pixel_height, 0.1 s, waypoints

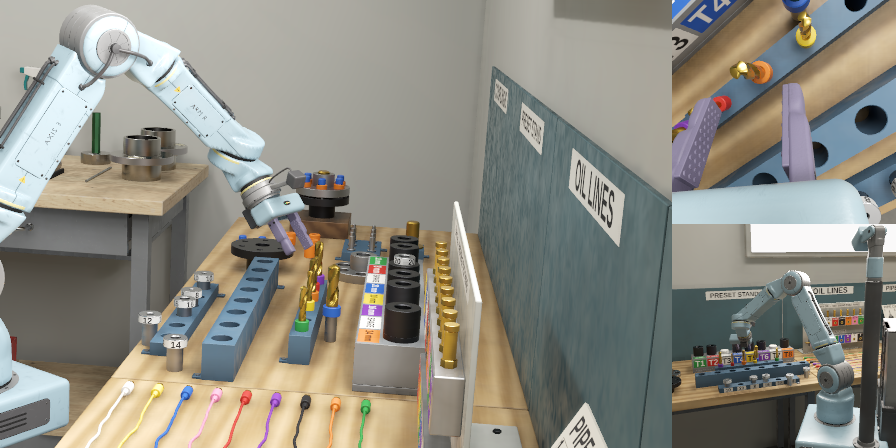R -55 419 1860, 53 79 -30, -50 1 -87, 48. Base. Camera 563, 1 20 98, 100 -6 0

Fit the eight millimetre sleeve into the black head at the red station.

R259254126501502502500 B500500500
